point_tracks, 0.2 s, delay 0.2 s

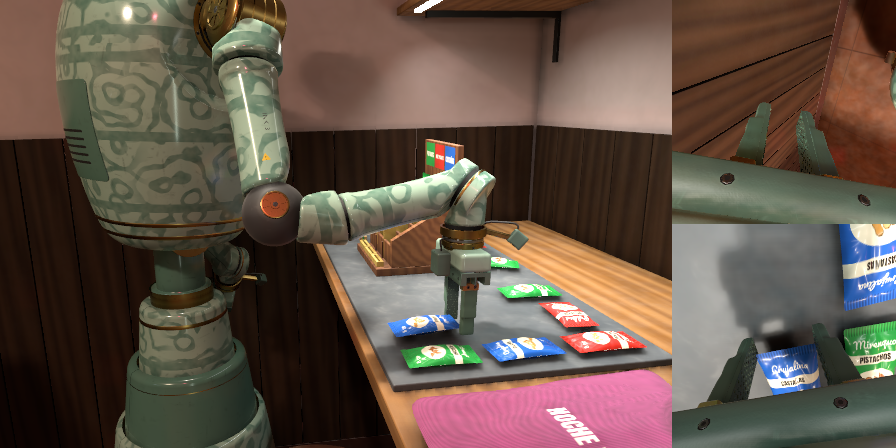R 195 151 849, 0 98 20, 16 20 -97, 53. L -303 227 1433, -23 66 71, -4 73 -68, 26. Base. Camera 1179, -2 -98 -22
0: (461.3, 244.8, 0.824)
1: (449.0, 309.6, 0.884)
2: (466.7, 326.9, 0.813)
10: (226.4, 281.6, 1.348)
11: (220.9, 314.8, 1.418)
12: (224.0, 300.4, 1.449)
base: (0.000, 0.000, 0.000)

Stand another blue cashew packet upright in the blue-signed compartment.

0: (426.8, 200.4, 0.911)
1: (438.6, 263.3, 0.960)
2: (452.7, 269.8, 0.890)
10: (226.3, 281.6, 1.348)
11: (220.9, 314.8, 1.418)
12: (224.0, 300.5, 1.449)
base: (0.000, 0.000, 0.001)
